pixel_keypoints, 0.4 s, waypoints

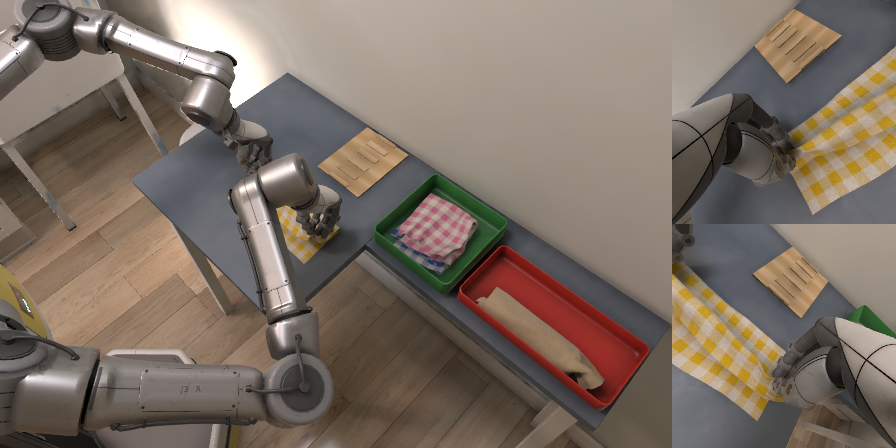R -50 12 1093, -12 72 68, 63 -48 61, 0, tips 18 48 132, 24 61 135, 6 59 133, -11 57 131. L -192 -124 1204, -15 70 70, -76 37 -53, 0, tips 18 -47 132, 24 -62 135, 6 -63 135, -11 -59 131. Base. Camera 968, -7 -56 -83

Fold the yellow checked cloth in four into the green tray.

R480455513469523509476517509t501513494i498489496m500498499r500500500 L419365509410430505417426505t501486494i499510496m500505498 B500500500
